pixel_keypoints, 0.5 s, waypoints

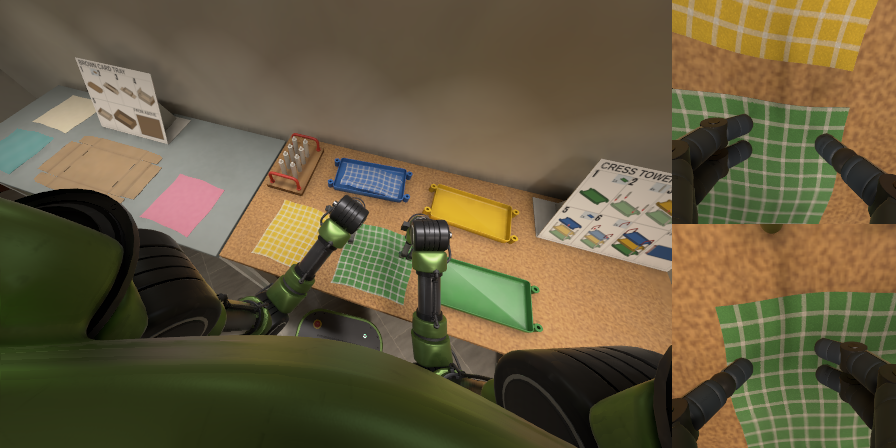R 236 71 750, 0 47 88, -29 85 -45, 49, tips 0 -33 145, 12 32 147, -12 32 146. L 52 22 777, 0 47 88, 29 -85 45, 49, tips 0 33 146, 12 -32 147, -12 -33 147. Base. Camera 775, 0 -46 -89

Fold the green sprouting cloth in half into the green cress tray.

R580528517570534517566565511t500500500i500500500m500500500 L516502517517511517511541512t500500500i500500500m500500500 B500500500
